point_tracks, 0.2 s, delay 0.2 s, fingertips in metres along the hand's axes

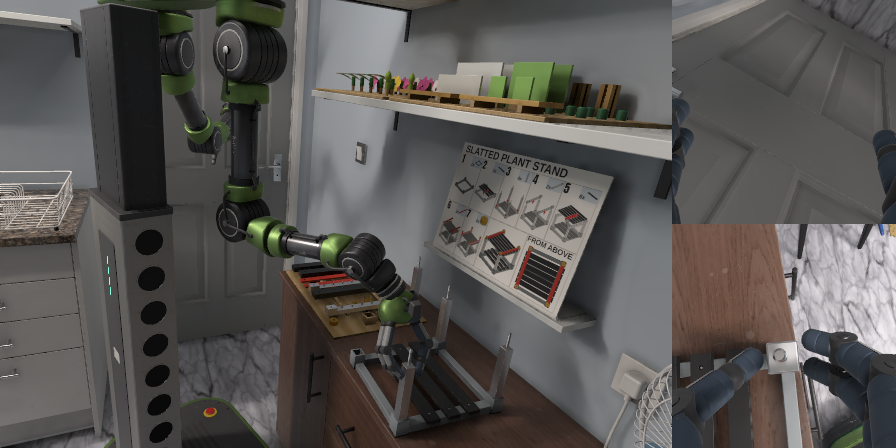R 139 282 826, 9 98 -20, -94 1 -34, 28, tips 0 -24 145, 12 21 147, -12 21 147. L -497 -315 1948, -6 68 73, -76 45 -47, 126, tips 0 75 145, 12 -74 147, -12 -74 147. Base. Camera 1471, 8 -94 -32
0: (398.7, 305.2, 0.851)
1: (416.7, 365.9, 0.834)
2: (395.2, 369.1, 0.818)
3 thumb: (0.000, -0.024, 0.145)
4 index: (0.012, 0.021, 0.147)
5 middle: (-0.012, 0.021, 0.147)
10: (223.6, 132.8, 1.860)
11: (212.9, 160.5, 1.913)
12: (240.9, 148.8, 1.982)
13 thumb: (0.000, 0.075, 0.145)
14 index: (0.012, -0.074, 0.147)
15 middle: (-0.012, -0.074, 0.147)
base: (0.000, 0.000, 0.000)

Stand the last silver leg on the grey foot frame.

0: (398.1, 300.5, 0.852)
1: (417.0, 360.9, 0.836)
2: (393.6, 364.2, 0.819)
3 thumb: (0.000, -0.025, 0.145)
4 index: (0.012, 0.024, 0.147)
5 middle: (-0.012, 0.024, 0.147)
10: (223.6, 132.8, 1.860)
11: (212.9, 160.5, 1.913)
12: (240.8, 148.8, 1.982)
